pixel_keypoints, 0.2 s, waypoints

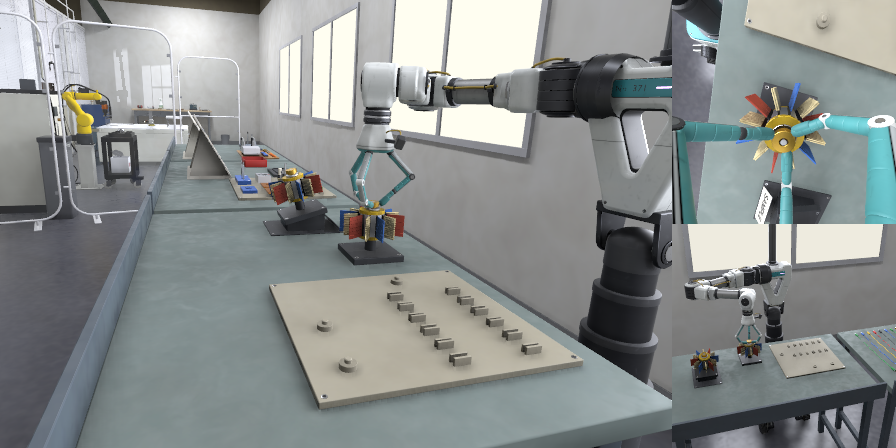R 82 -22 1043, -4 97 25, -100 -2 -6, 28, tips 0 -20 167, 19 6 167, -15 13 167. Base. Camera 1179, 4 -97 -25

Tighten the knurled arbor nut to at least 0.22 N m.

R537406500546485500522484500t500497500i503503500m495501500 B500500500
